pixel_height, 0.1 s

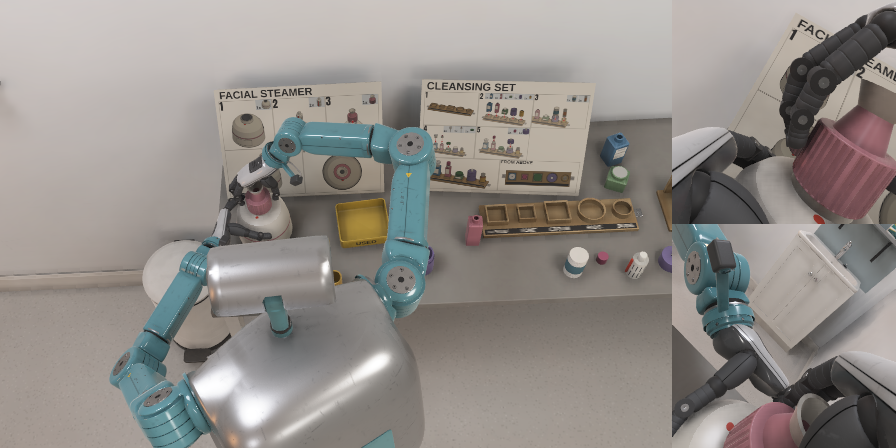R -266 1454 1050, 1 100 0, -100 1 -8, 67, tips 15 6 125, 21 87 125, 4 88 126. L -276 1523 1044, 84 34 42, 45 1 -89, 96, tips 16 20 119, 22 -114 120, 5 -115 121. Base. Camera 1604, -4 83 55, 100 5 0

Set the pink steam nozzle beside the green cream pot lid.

R257197151500539501499t500501500i500500500m500500500 L257215079499500500500t498469506i499515505m500517503 B500500500
